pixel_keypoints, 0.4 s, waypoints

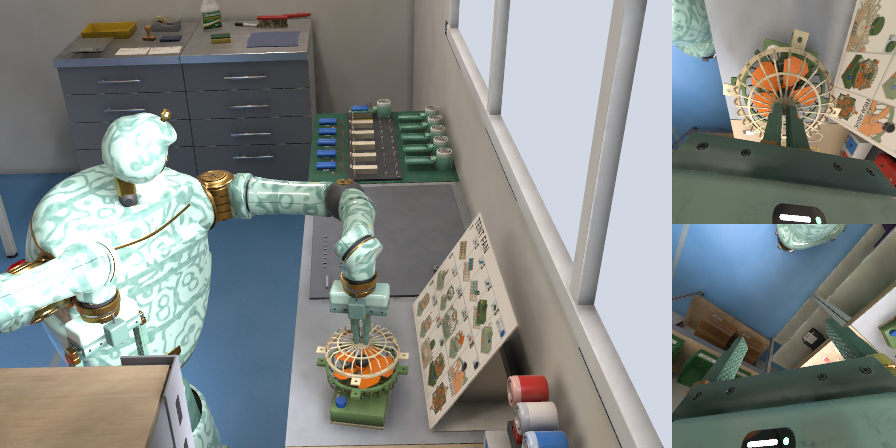R -377 247 1261, 3 86 50, 63 -41 66, 110. L 51 226 1482, 5 86 51, 98 5 -18, 8. Base. Camera 1113, -3 -86 -50

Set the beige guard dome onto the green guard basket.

R266630500 L523598502529670502519670501 B500500500
